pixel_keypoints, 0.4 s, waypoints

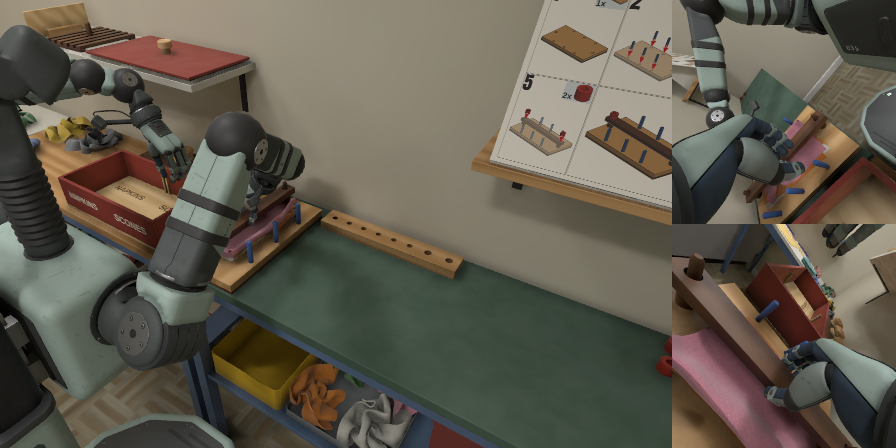R -218 -12 1094, -3 81 59, -85 -33 41, 28, tips 12 22 104, 17 63 105, 4 64 104, -10 64 101. L -366 -107 999, -2 82 57, -84 -32 44, 20, tips 13 -22 105, 17 -56 105, 4 -55 105, -10 -56 102. Base. Camera 694, 2 -81 -58

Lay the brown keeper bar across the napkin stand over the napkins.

R407425505417493508407486502t508528489i500481495m500493498r500496500 L324349500329423498339430501t500500500i500500500m500499500r500500500 B500500500
